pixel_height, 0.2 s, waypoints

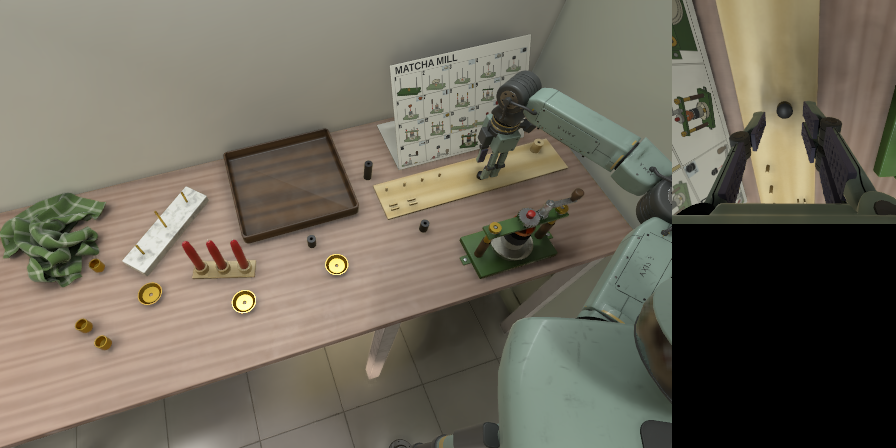R 388 881 697, 1 100 0, 23 -1 -97, 43. Base. Camera 941, -1 86 51, 100 1 0

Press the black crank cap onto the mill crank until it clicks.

R484166050500500500500 B500500500
